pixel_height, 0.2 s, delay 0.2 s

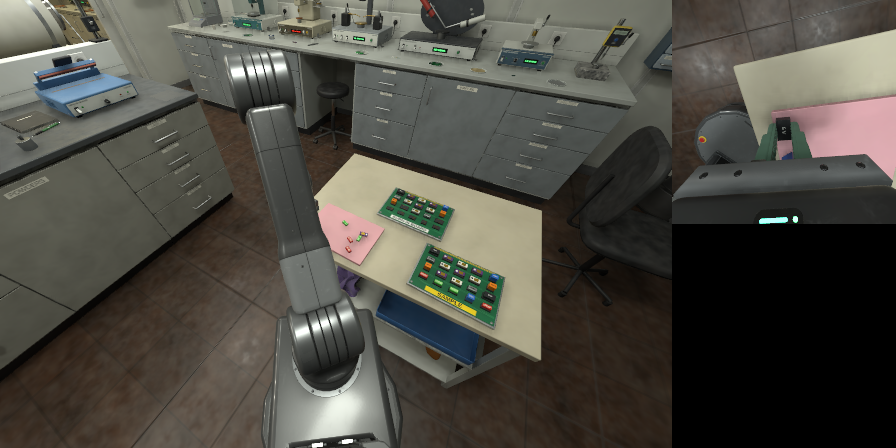R -113 706 602, 0 100 0, 59 0 81, 19. Base. Camera 737, 0 75 66, 100 0 0

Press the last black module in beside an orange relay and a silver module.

R306224055500500500481 B500500500
